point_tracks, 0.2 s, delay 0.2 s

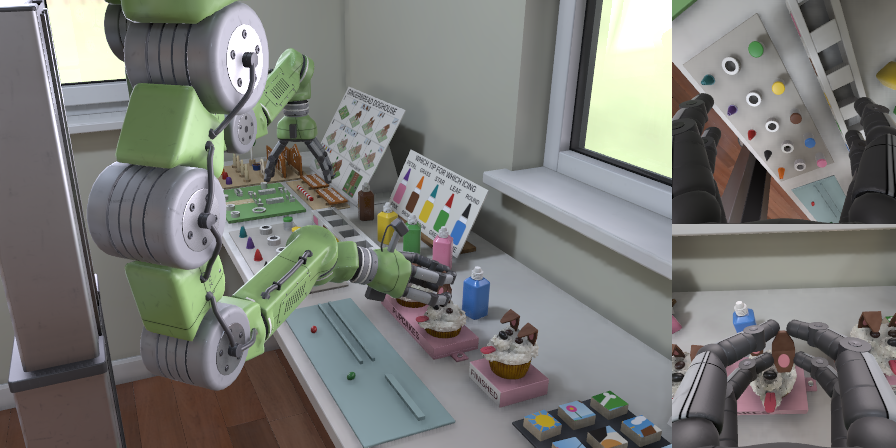R 184 100 1115, 88 20 43, 35 34 -87, 6, tips 19 -11 145, 18 10 144, -18 17 147, -18 -18 146. L -89 -117 1563, 2 93 37, 99 4 -15, 126, tips 18 74 147, 18 -74 147, -18 -74 147, -18 74 147. Base. Camera 639, -2 -93 -37
0: (382.9, 269.2, 1.063)
1: (438.3, 278.0, 1.126)
2: (445.6, 284.2, 1.104)
3: (0.019, -0.011, 0.145)
4: (0.018, 0.010, 0.144)
5: (-0.018, 0.017, 0.147)
6: (-0.018, -0.018, 0.146)
10: (295.8, 125.5, 1.518)
11: (328.0, 175.2, 1.552)
12: (268.8, 173.6, 1.574)
13: (0.018, 0.074, 0.147)
14: (0.018, -0.074, 0.147)
15: (-0.018, -0.074, 0.147)
16: (-0.018, 0.074, 0.147)
base: (0.000, 0.000, 0.000)

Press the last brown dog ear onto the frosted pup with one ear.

0: (393.8, 286.9, 1.077)
1: (452.5, 278.6, 1.131)
2: (460.0, 284.7, 1.109)
4: (0.018, 0.010, 0.145)
5: (-0.018, 0.010, 0.145)
6: (-0.018, -0.011, 0.144)
10: (295.8, 125.5, 1.518)
11: (327.9, 175.1, 1.552)
12: (268.7, 173.6, 1.574)
